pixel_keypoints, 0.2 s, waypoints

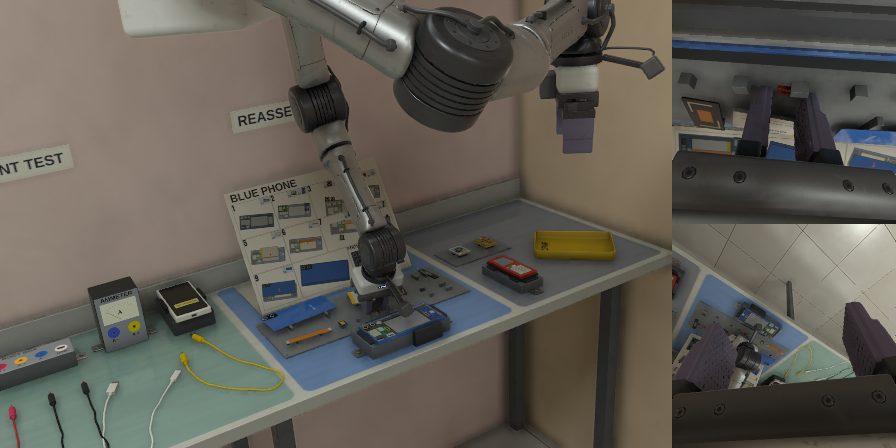R 345 -130 1006, 10 93 36, -20 38 -90, 94. L 79 167 1472, -6 70 71, -94 20 -27, 23. Camera 721, -10 -93 -36

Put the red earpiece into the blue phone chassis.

R737240500 L542563501528619502543613501
